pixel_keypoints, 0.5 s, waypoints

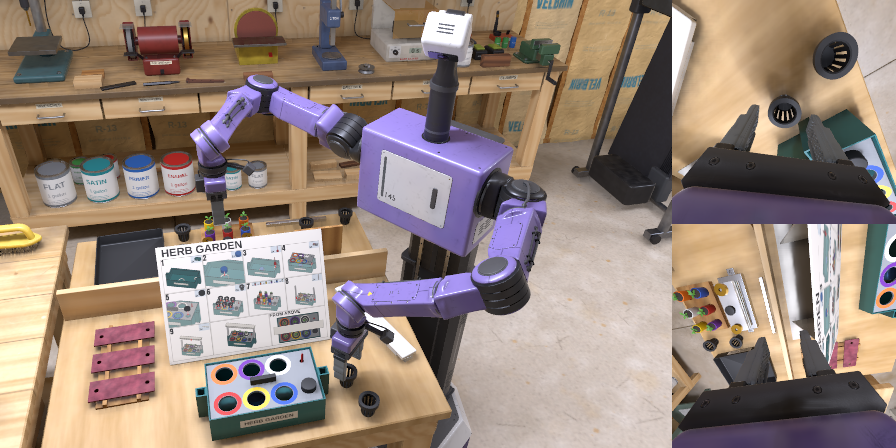R -301 -26 1451, -3 81 58, 25 57 -78, 44. L 29 340 1379, -4 81 59, -51 49 -71, 67. Base. Camera 1152, 4 -81 -59

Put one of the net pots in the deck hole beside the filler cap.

R378423500 L514666510502735510520698509 B500500500
